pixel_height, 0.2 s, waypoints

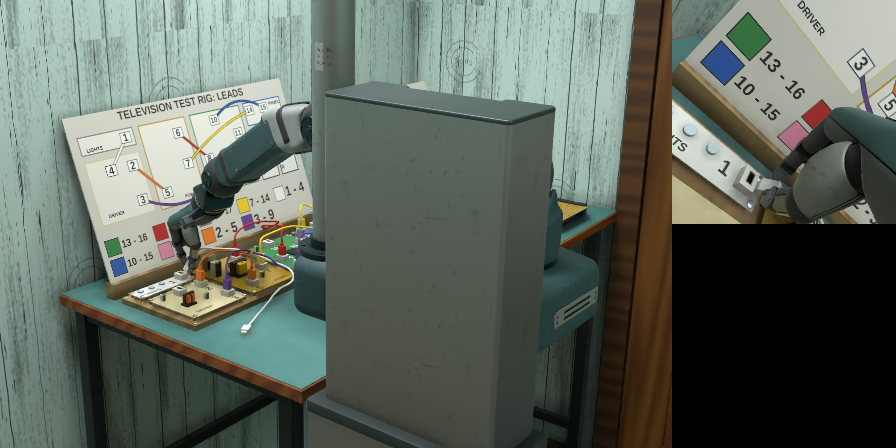R -287 646 1743, 2 99 14, -71 -8 70, 2, tips 16 35 125, 16 59 126, 7 44 65. Base. Camera 698, 0 31 95, 100 0 0

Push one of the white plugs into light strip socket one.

R186259054500499500498t500508498i501493498m500500500 B500500500
